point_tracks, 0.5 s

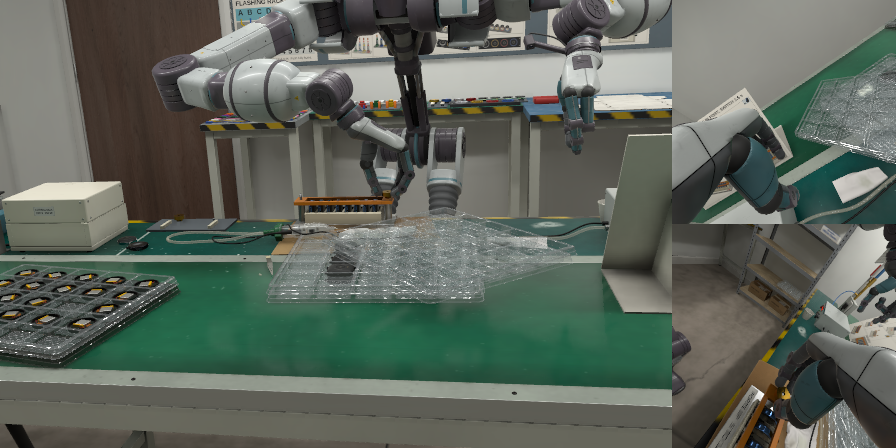R 114 -81 1562, 5 96 28, 100 -2 -9, 17, tips 21 40 153, 34 77 154, 9 77 154. L 453 -158 1318, 5 96 26, 18 -27 95, 30, tips 22 -23 153, 22 -93 155, 9 -54 92. Base. Camera 441, -6 -96 -27
0: (383.9, 134.4, 1.529)
1: (377.3, 187.6, 1.564)
2: (393.6, 187.1, 1.560)
3: (0.021, 0.040, 0.153)
4: (0.034, 0.077, 0.154)
5: (0.009, 0.077, 0.154)
10: (575.4, 75.6, 1.287)
11: (571.2, 137.9, 1.342)
12: (575.1, 141.9, 1.295)
13: (0.022, -0.023, 0.153)
14: (0.022, -0.093, 0.155)
15: (0.009, -0.054, 0.092)
base: (0.000, 0.000, 0.000)

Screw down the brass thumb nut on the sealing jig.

0: (383.6, 134.4, 1.530)
1: (382.0, 186.7, 1.570)
2: (388.8, 188.0, 1.555)
3: (0.022, 0.043, 0.152)
4: (0.033, 0.074, 0.154)
5: (0.009, 0.073, 0.154)
10: (575.5, 75.7, 1.286)
11: (571.3, 137.9, 1.342)
12: (575.3, 142.0, 1.294)
14: (0.022, -0.092, 0.155)
15: (0.008, -0.054, 0.092)
